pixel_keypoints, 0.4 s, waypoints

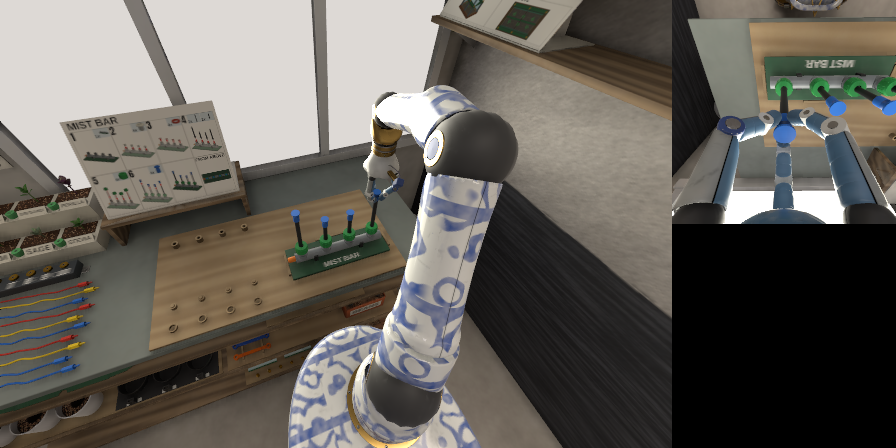R 119 -81 769, 0 68 74, -98 -13 13, 10, tips 0 -12 145, 11 7 146, -13 7 146. Base. Camera 1515, 0 -66 -75

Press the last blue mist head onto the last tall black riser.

R545409509546462508532459509t500523486i471485477m531483476
